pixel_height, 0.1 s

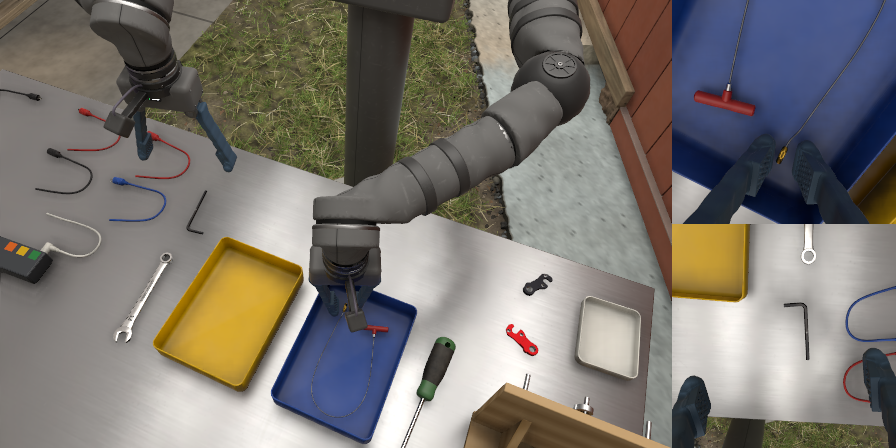R -236 599 519, 0 100 0, -99 0 17, 124. L 13 764 335, 0 100 0, -100 0 2, 16. Camera 783, 0 84 54, 100 0 0

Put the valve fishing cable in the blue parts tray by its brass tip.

R186154184 L343299041
